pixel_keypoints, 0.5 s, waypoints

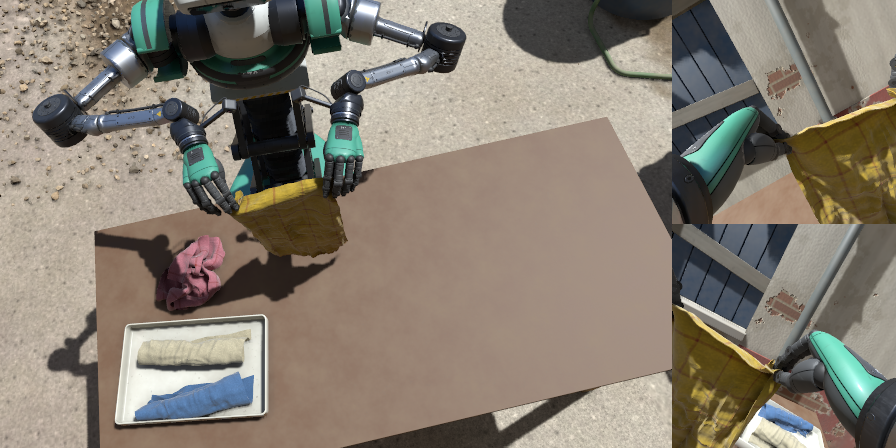R -219 -38 1128, 41 82 39, 12 38 -92, 0, tips 17 39 125, 25 52 126, 8 50 127, -13 47 122, -27 49 109. L -12 -70 1126, -12 91 40, -2 -40 91, 0, tips 15 -46 125, 23 -53 127, 4 -50 126, -13 -47 122, -28 -48 110. Base. Camera 2154, -7 -42 -91

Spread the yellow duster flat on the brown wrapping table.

R364396500394468502393475497t502532484i495484492m497488494r500500500l499500500 L501364500493445503493452498t504469485i495521491m501509495l500500500 B500500500
